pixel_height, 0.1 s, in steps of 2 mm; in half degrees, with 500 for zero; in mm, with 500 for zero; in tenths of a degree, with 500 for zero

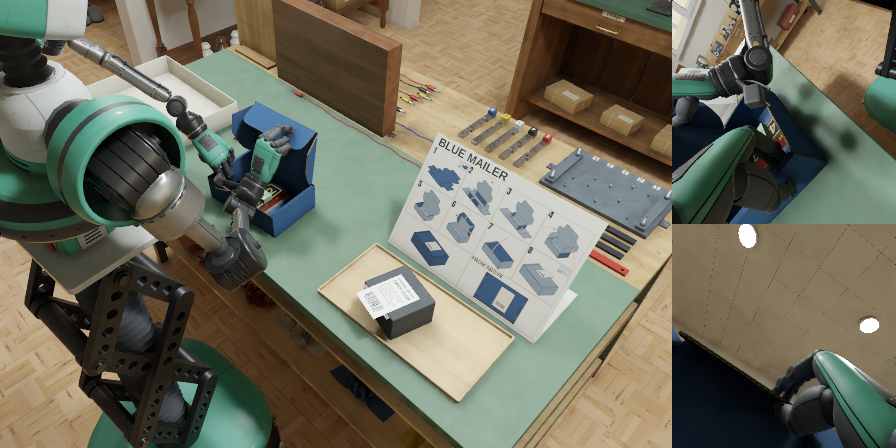R -121 821 1140, 65 -2 76, -1 -100 -2, 1, tips 15 41 122, 24 57 127, 7 57 126, -10 43 56, -22 42 51. L -310 977 1161, 17 97 20, -70 -3 72, 4, tips 15 -36 124, 24 -56 126, 6 -54 125, -10 -42 56, -22 -42 51. Base. Camera 1847, 0 71 71, 100 0 0

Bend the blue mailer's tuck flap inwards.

R285134513490500508499t500507497i498493498m499495497r500500500l501499501 L222176434500500500496t501490497i499506498m500504499r500500501l500500500 B500500500
